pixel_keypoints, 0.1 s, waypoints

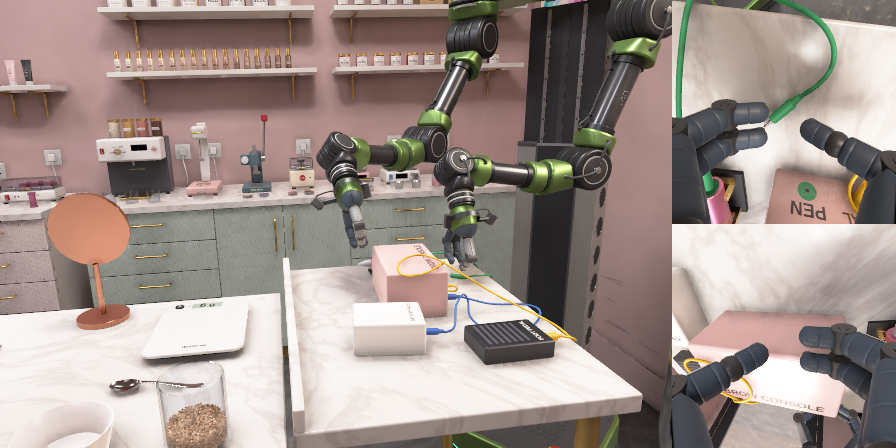R 55 51 1010, 23 97 -1, -6 2 100, 23, tips 0 -21 129, 12 20 130, -12 19 130. L 291 101 1104, 2 94 33, 15 33 -93, 24, tips 0 21 130, 12 -20 131, -12 -20 130. Base. Camera 401, -3 -97 -24

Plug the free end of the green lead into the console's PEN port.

R512452500525534497523532503i500500500m500500500 L624491504624569496620557503t500500500i500500500m500500500 B500499501
